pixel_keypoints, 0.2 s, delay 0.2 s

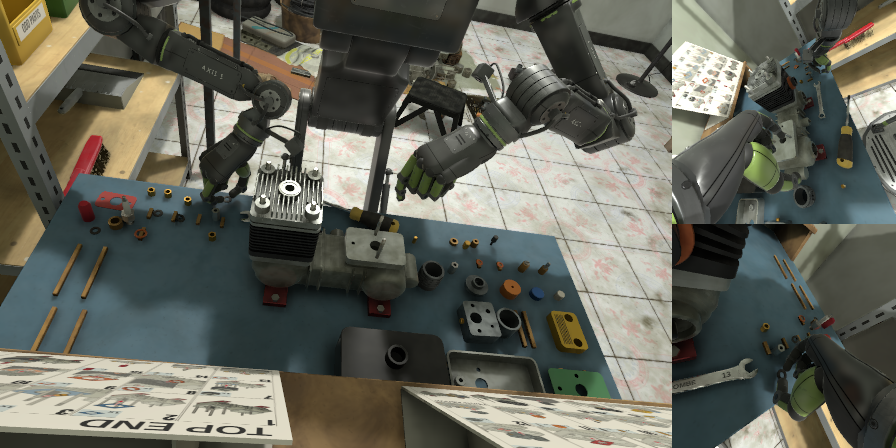R -220 -48 868, -18 65 74, -76 39 -52, 4, tips 18 33 106, 18 60 107, 7 44 69, -10 40 61, -21 39 55. L 144 -53 728, -18 64 75, 94 -12 32, 39, tips 15 -10 124, 15 -84 125, 7 -43 74, -10 -40 66, -21 -39 60. Base. Camera 662, 18 -65 -74

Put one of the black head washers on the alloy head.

R389390492394456491385462495t500502499i501497498m500500498r500501498l500501498 L611366500t500501501i500500500m500500499r500500499l500500500 B500500500
